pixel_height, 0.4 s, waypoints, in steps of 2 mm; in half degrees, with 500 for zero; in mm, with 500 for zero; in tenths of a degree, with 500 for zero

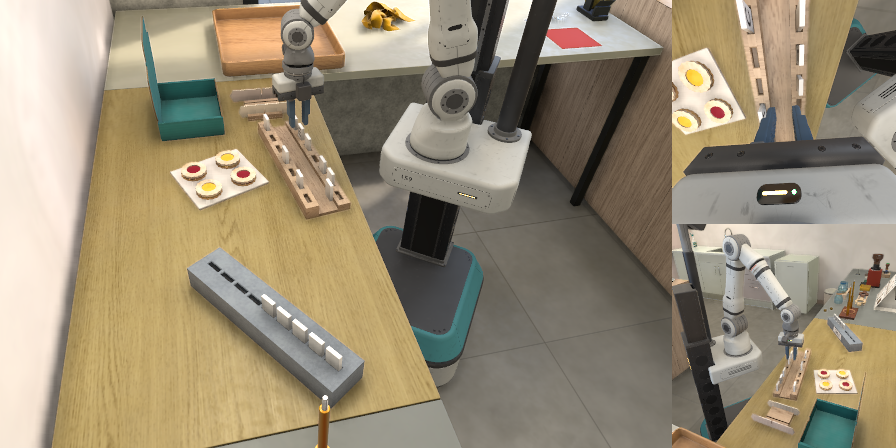R -62 693 1116, 1 100 -1, 91 0 42, 23. Base. Camera 1612, 3 68 73, 100 -4 0

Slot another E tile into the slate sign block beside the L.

R300111450501503500500 B501500500
